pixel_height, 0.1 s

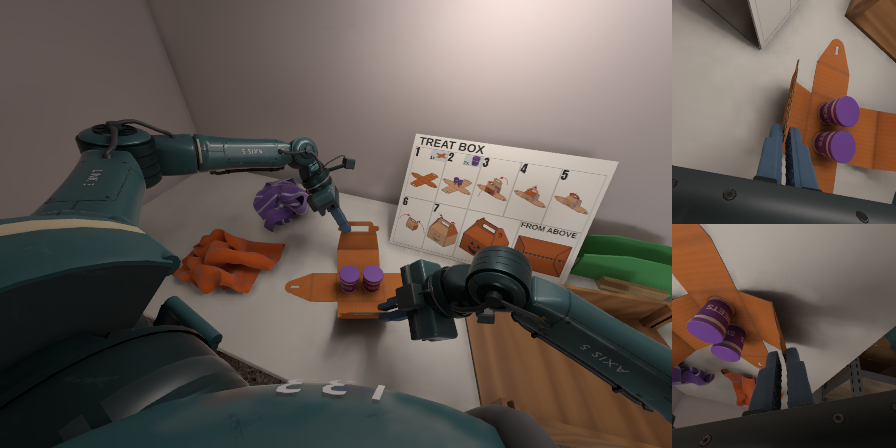R 92 417 223, -49 84 24, 1 28 -96, 8. L 24 417 453, 50 84 -24, 1 -28 -96, 6. Base. Camera 512, 0 67 74, 100 0 0

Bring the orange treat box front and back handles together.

R385311094500500501492 L345226094500500500494 B500500500
